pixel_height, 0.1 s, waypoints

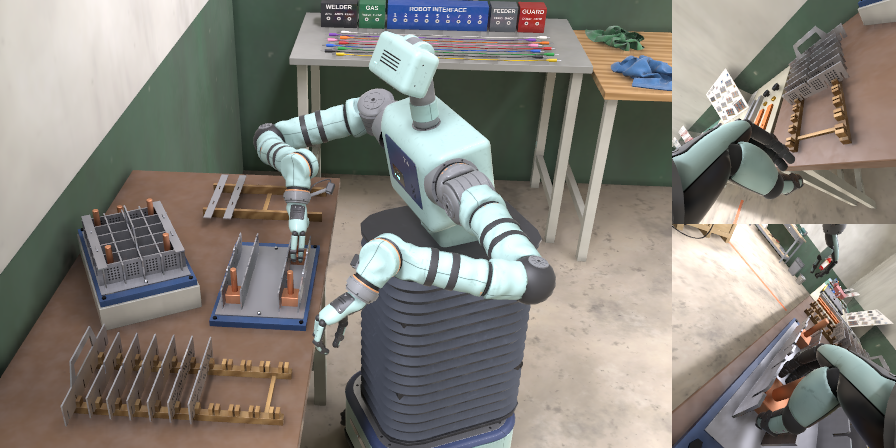R -85 1057 1606, -3 100 0, -7 0 -100, 47, tips 13 9 105, 18 69 106, 3 69 106. L -10 991 1182, -8 100 -4, 83 9 56, 14, tips 12 -26 105, 17 -52 106, 4 -53 106. Base. Camera 1105, 0 52 85, 100 0 0

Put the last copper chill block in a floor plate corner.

R298225117500501500498t500502500i500499500m501498500 L329344114499501500499t500500500i500500499m499500500 B500499501
